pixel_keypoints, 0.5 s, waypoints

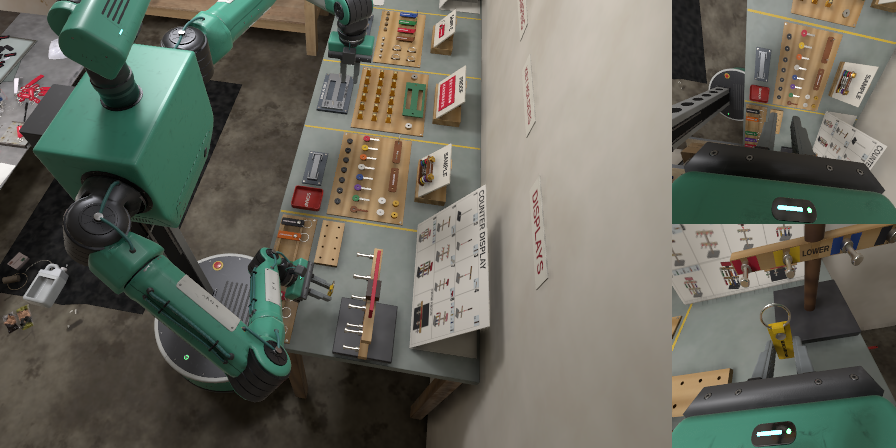R -24 197 1301, 80 42 42, -17 84 -51, 26. L 37 -397 1224, -1 52 85, 99 15 -8, 21. Base. Camera 1299, 1 -52 -85

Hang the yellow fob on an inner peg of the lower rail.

R466596499506609478504620488 L515223500 B500500500
